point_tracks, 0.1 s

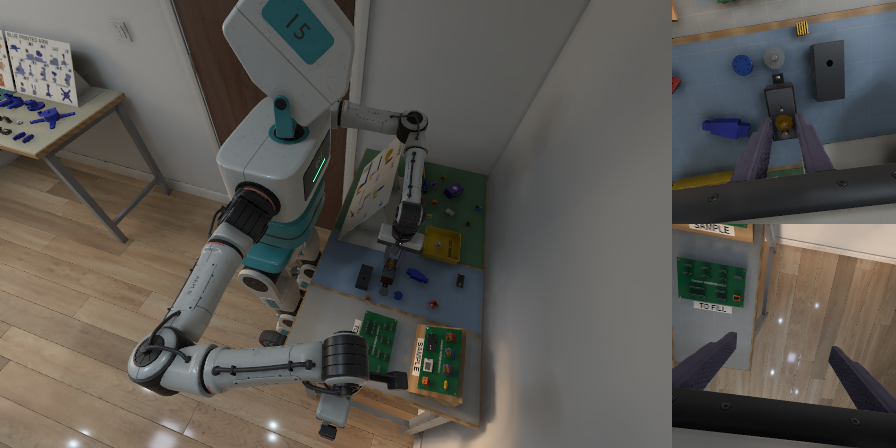R 6 345 628, -3 61 79, -30 75 -59, 128. L 189 129 1048, -4 60 80, -95 -27 15, 32. Base. Camera 971, 3 -61 -79
0: (340.5, 380.5, 0.534)
1: (348.0, 356.5, 0.672)
2: (326.5, 435.2, 0.585)
10: (398.0, 241.5, 0.952)
11: (383.3, 258.9, 1.052)
12: (398.3, 263.3, 1.044)
base: (0.000, 0.000, 0.000)

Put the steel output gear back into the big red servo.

0: (340.4, 380.6, 0.534)
1: (348.0, 356.5, 0.672)
2: (326.4, 435.2, 0.585)
10: (397.5, 244.5, 0.923)
11: (381.5, 261.9, 1.023)
12: (399.2, 267.1, 1.014)
